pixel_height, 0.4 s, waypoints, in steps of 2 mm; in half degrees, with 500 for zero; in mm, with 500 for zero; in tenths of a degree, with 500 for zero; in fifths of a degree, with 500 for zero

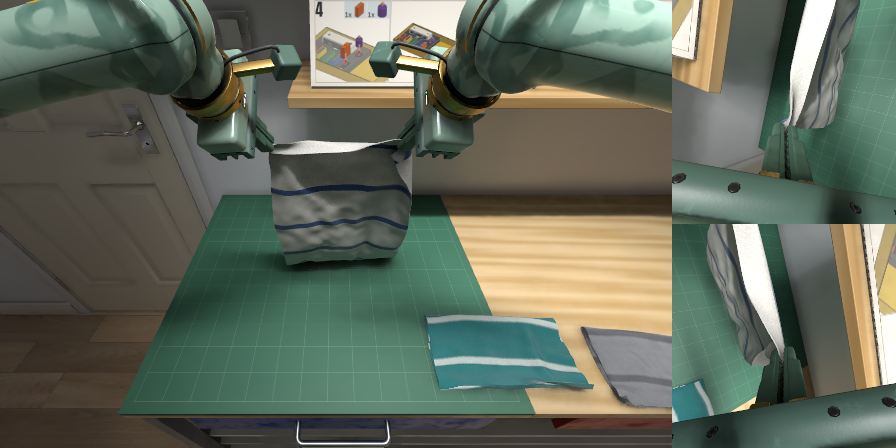R 105 197 395, -18 76 63, 1 -63 77, 2. L -106 201 395, 18 77 62, -1 63 -78, 2. Base. Head 0 43. Camera 1369, 0 68 73, 100 0 0

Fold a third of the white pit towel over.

R408200556468499500501 L261203555468500500501 B500500500 E500500
